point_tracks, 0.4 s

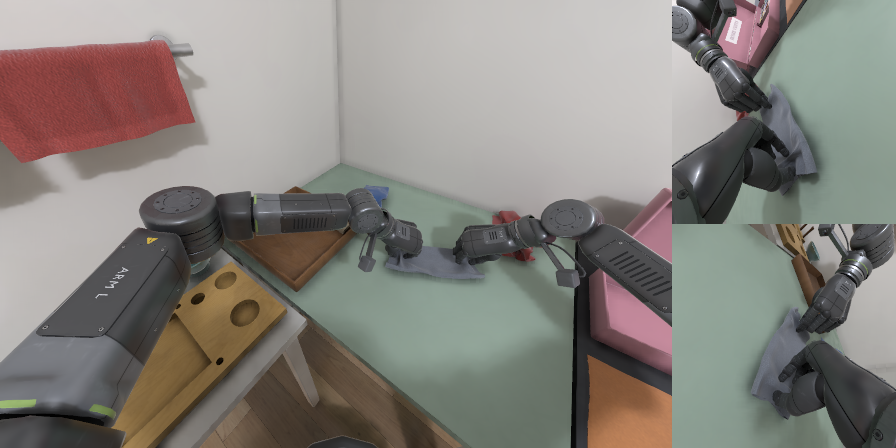R 334 96 576, 9 51 86, -98 -9 16, 6, tips 13 31 125, 15 60 126, 6 43 74, -10 40 66, -22 39 60. L 172 83 600, 10 45 89, -98 -9 15, 6, tips 14 -32 125, 15 -62 126, 7 -44 74, -10 -41 66, -22 -39 59. Base. Head 12 32. Camera 1262, -4 -75 -66
0: (487.8, 239.7, 0.473)
1: (470.3, 261.0, 0.574)
2: (459.6, 259.9, 0.578)
3: (0.013, 0.031, 0.125)
4: (0.015, 0.060, 0.126)
5: (0.006, 0.043, 0.074)
6: (-0.010, 0.040, 0.066)
7: (-0.022, 0.039, 0.060)
10: (407.7, 236.2, 0.494)
11: (394.3, 253.3, 0.602)
12: (404.3, 254.4, 0.598)
13: (0.014, -0.032, 0.125)
14: (0.015, -0.062, 0.126)
15: (0.007, -0.044, 0.074)
16: (-0.010, -0.041, 0.066)
17: (-0.022, -0.039, 0.059)
base: (0.000, 0.000, 0.000)
head: (0.202, 0.550)

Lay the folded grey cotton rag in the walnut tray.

0: (485.5, 239.9, 0.476)
1: (467.2, 261.1, 0.577)
2: (458.9, 260.2, 0.580)
3: (0.015, 0.041, 0.124)
4: (0.017, 0.049, 0.125)
5: (0.006, 0.043, 0.073)
7: (-0.021, 0.039, 0.059)
10: (409.0, 236.6, 0.494)
11: (396.5, 253.8, 0.602)
12: (404.1, 254.6, 0.599)
13: (0.015, -0.040, 0.124)
14: (0.017, -0.051, 0.125)
15: (0.006, -0.044, 0.074)
16: (-0.010, -0.040, 0.065)
17: (-0.021, -0.039, 0.059)
